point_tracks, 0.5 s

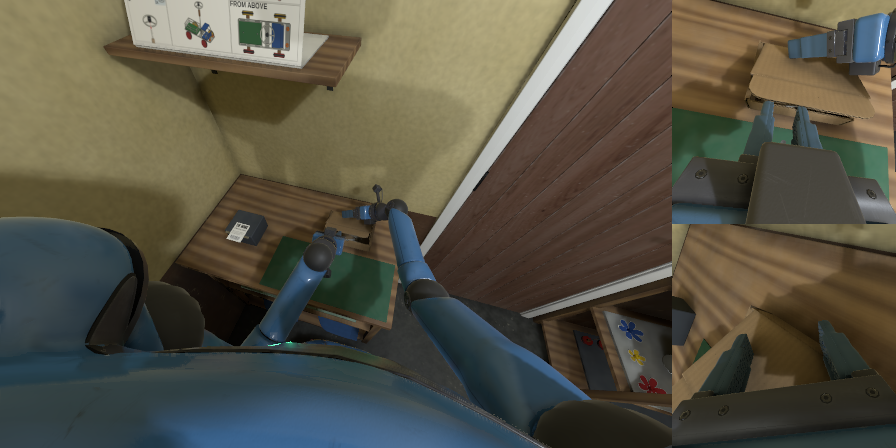R 68 -43 932, -61 2 79, 79 -9 61, 73. L -6 37 789, 18 -22 96, 97 21 -13, 24. Base. Head 14 56. Camera 825, 0 -56 -83
0: (372.7, 210.8, 0.837)
1: (342.8, 213.3, 0.904)
2: (359.3, 211.9, 0.960)
10: (325.8, 244.0, 0.674)
11: (339.2, 234.8, 0.786)
12: (327.1, 232.1, 0.792)
base: (0.000, 0.000, 0.000)
head: (0.243, 0.976)

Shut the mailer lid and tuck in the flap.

0: (372.7, 210.9, 0.837)
1: (342.8, 213.4, 0.904)
2: (359.4, 211.9, 0.960)
10: (337.1, 230.3, 0.655)
11: (347.7, 231.1, 0.771)
12: (335.4, 228.4, 0.777)
